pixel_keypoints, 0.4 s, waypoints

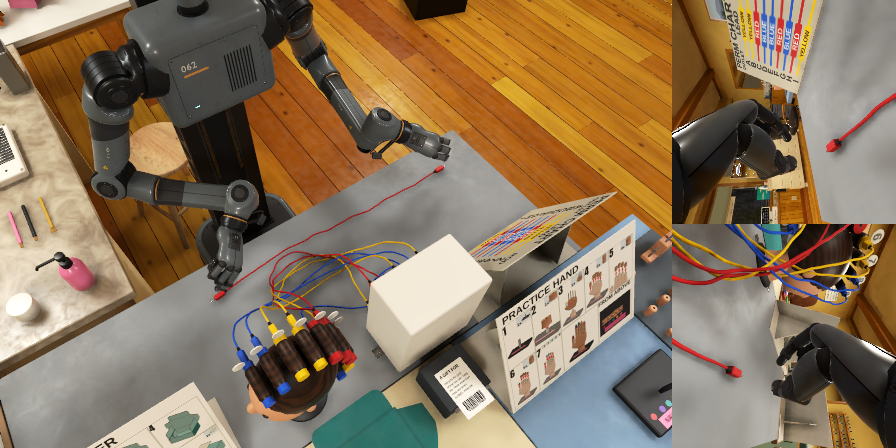R -302 139 1226, -63 70 34, 37 65 -66, 12, tips 16 27 123, 25 66 124, 6 44 75, -13 40 67. L 305 -215 1439, 63 -2 78, -70 -45 55, 12, tips 16 -27 124, 25 -66 124, 6 -44 74, -13 -40 67. Camera 1196, -1 -54 -84

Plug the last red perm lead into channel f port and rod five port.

R408550556382596547386605552t500500500i500501500m500499499r500500500 L580411545597413540603417544i500500500m500500500r500500499
